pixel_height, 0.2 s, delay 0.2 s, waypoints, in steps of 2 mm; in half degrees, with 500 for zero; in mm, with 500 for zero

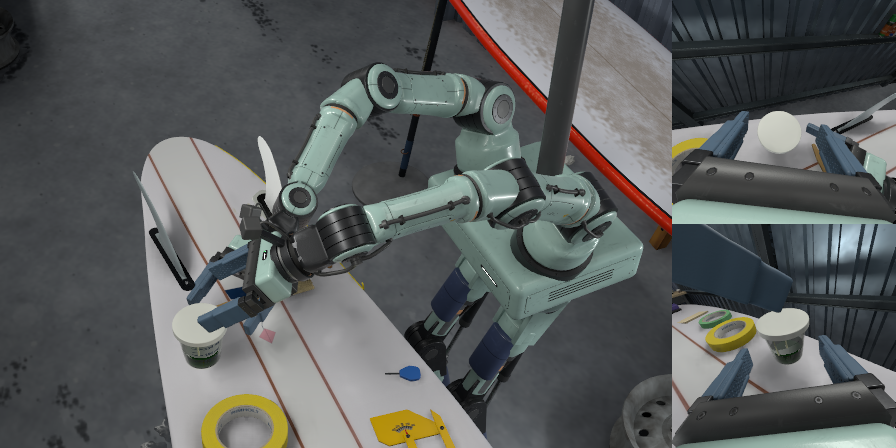R -128 995 896, -47 24 -85, -88 -1 48, 92. L -130 913 853, -80 59 2, 4 2 100, 94. Camera 2061, 3 67 74, 100 -5 0

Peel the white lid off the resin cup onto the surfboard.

R203333528493500503484 L203304563500500496500
